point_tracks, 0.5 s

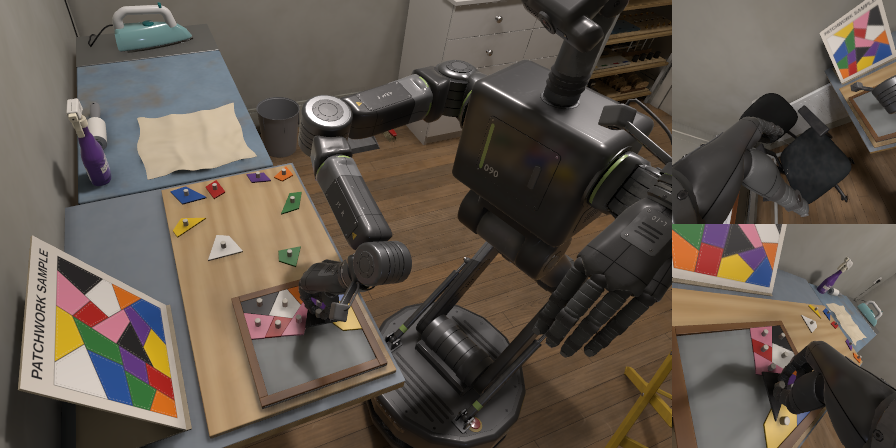R -33 167 897, -4 71 71, -86 -39 34, 0, tips 15 37 124, 16 59 125, 7 44 66, -10 42 59, -21 40 54. L 273 90 528, -5 71 70, 80 -40 45, 96, tips 15 12 123, 21 -106 124, 4 -106 125, -13 -107 122, -28 -104 102. Camera 819, 5 -71 -71
0: (319.2, 270.4, 0.813)
1: (322.4, 312.4, 0.894)
2: (313.6, 307.7, 0.901)
3: (0.015, 0.037, 0.124)
4: (0.016, 0.059, 0.125)
5: (0.007, 0.044, 0.066)
6: (-0.010, 0.042, 0.059)
7: (-0.021, 0.040, 0.054)
10: (628.4, 228.1, 0.443)
11: (603.9, 279.1, 0.554)
12: (546.3, 328.2, 0.501)
13: (0.015, 0.012, 0.123)
14: (0.021, -0.106, 0.124)
15: (0.004, -0.106, 0.125)
16: (-0.013, -0.107, 0.122)
17: (-0.028, -0.104, 0.102)

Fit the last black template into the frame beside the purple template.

0: (320.4, 277.9, 0.819)
1: (323.4, 319.0, 0.900)
2: (315.0, 313.8, 0.908)
3: (0.017, 0.042, 0.123)
4: (0.016, 0.053, 0.124)
5: (0.007, 0.044, 0.067)
7: (-0.022, 0.040, 0.055)
10: (627.5, 227.0, 0.444)
11: (603.3, 278.2, 0.554)
12: (545.6, 327.2, 0.502)
